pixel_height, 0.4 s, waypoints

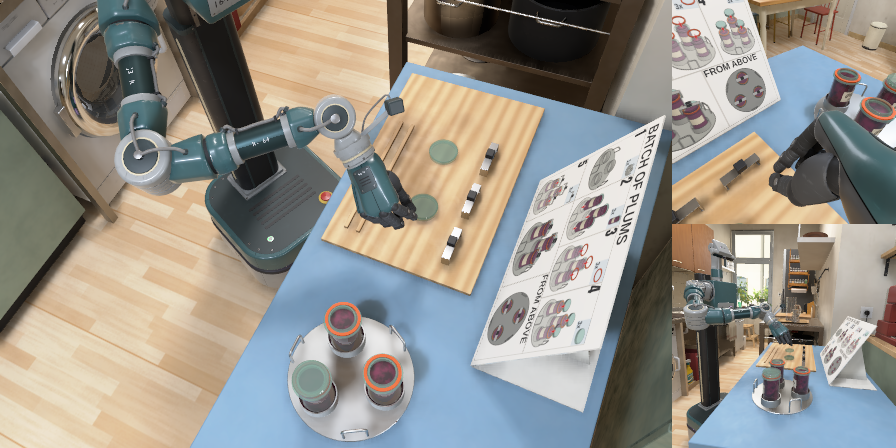R 40 929 579, 53 85 3, 5 0 -100, 0, tips 15 37 125, 16 53 126, 7 44 74, -10 40 66, -21 39 60. Camera 1052, -9 85 52, 99 10 0

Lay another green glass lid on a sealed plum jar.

R406200110500500500526t500478500i499525499m500500500r500500500l500500500
